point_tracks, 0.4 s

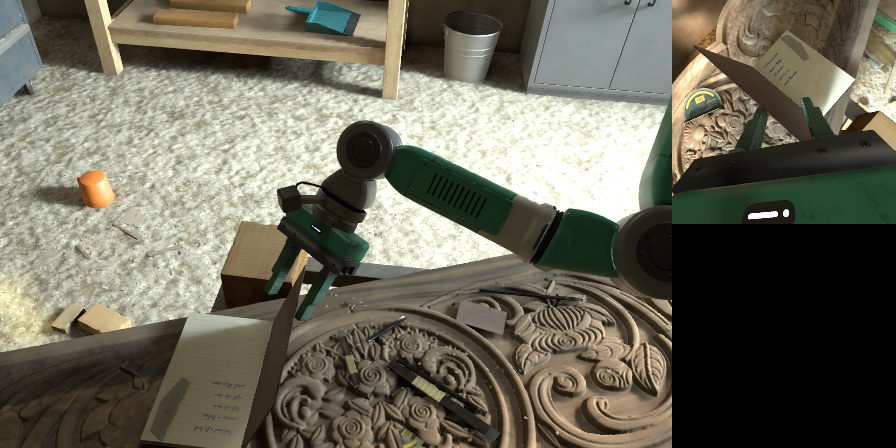R -63 99 810, -48 85 22, -70 -52 49, 50. Camera 1476, 1 -74 -67
0: (330.9, 220.3, 0.783)
1: (306.0, 312.6, 0.793)
2: (270.9, 282.2, 0.827)

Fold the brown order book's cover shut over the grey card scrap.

0: (292.1, 206.4, 0.815)
1: (269.9, 297.3, 0.811)
2: (246.3, 273.0, 0.862)
